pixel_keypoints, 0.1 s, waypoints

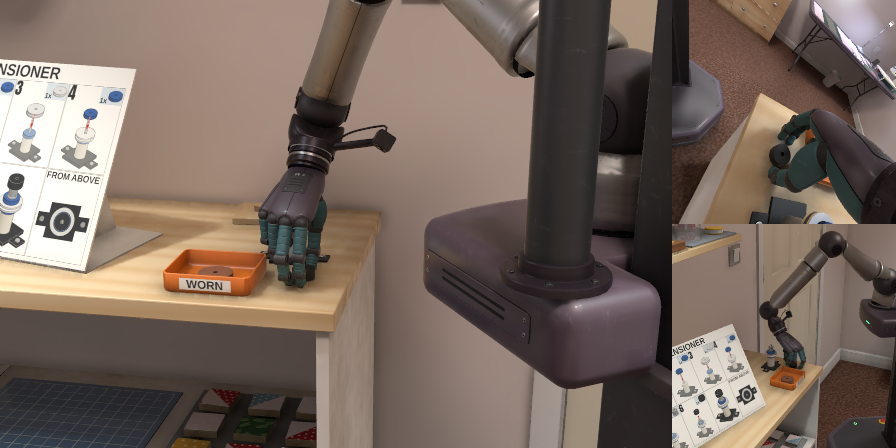R -45 62 1285, 0 95 31, -35 29 -89, 42, tips 15 19 124, 24 76 125, 6 76 125, -10 40 66, -21 39 59. Base. Camera 1266, 0 -95 -30

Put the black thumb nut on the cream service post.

R467440499474557496459576504t500505500i500496500m500495500r500500500l500500500 B500500500
